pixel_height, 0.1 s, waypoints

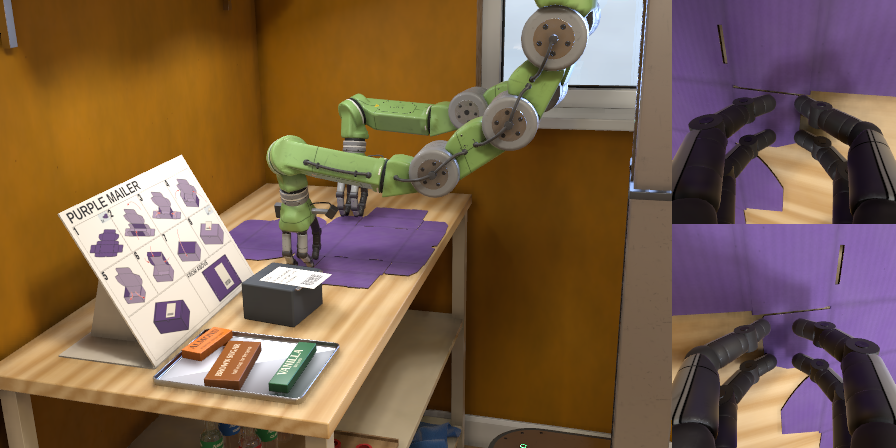R 17 635 2070, -8 97 -24, -31 -25 -91, 18, tips 19 -19 148, 18 15 146, -18 15 147, -18 -15 147. L -91 637 1742, 8 97 24, -31 26 -92, 15, tips 19 16 146, 18 -15 146, -18 -15 147, -18 18 147. Base. Camera 656, -1 31 95, 100 4 0

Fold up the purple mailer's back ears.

R350210022500500500486t500503499i500501500m500501500r500499500 L305256019500500499501t500500500i500500500m500499500r500498500 B500500500
